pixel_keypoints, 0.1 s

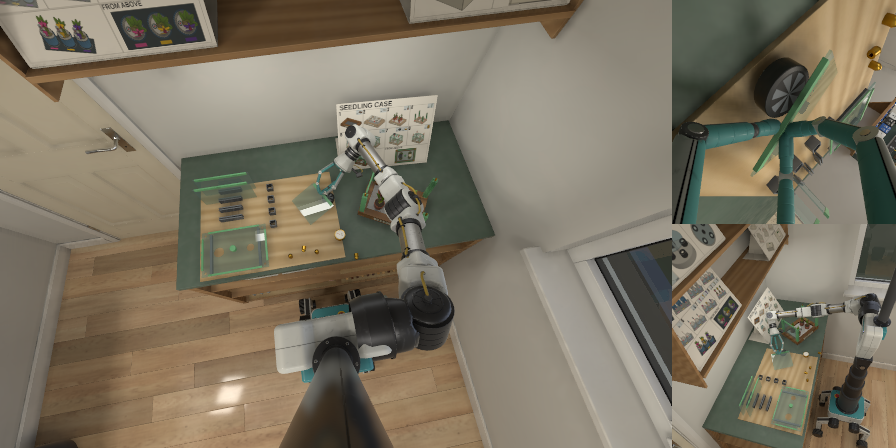R -68 -141 1191, -62 68 40, -48 7 -87, 3, tips 0 -10 197, 5 5 196, -5 5 195. Base. Camera 1105, 0 -36 -93

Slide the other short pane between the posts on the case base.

R499419485484450487482450496t500516493i490488495m511489494 B500500500
